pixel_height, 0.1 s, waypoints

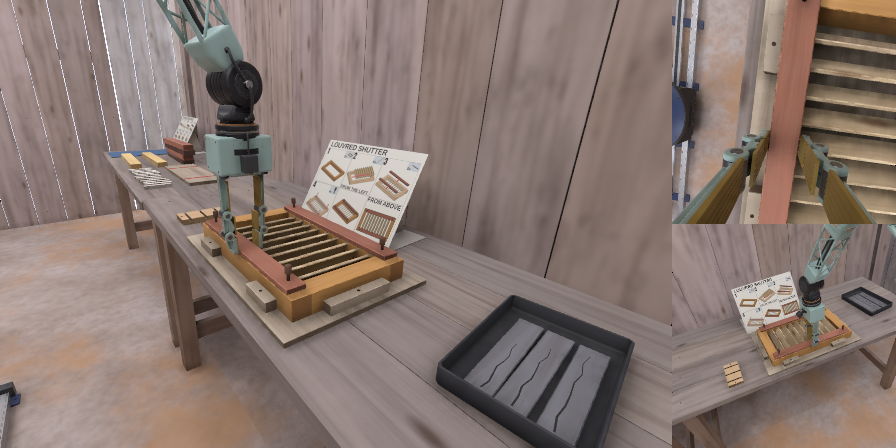R -205 313 739, 0 100 0, 79 0 61, 46. Camera 388, 1 34 94, 100 -3 0

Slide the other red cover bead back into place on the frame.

R244239075500501501515
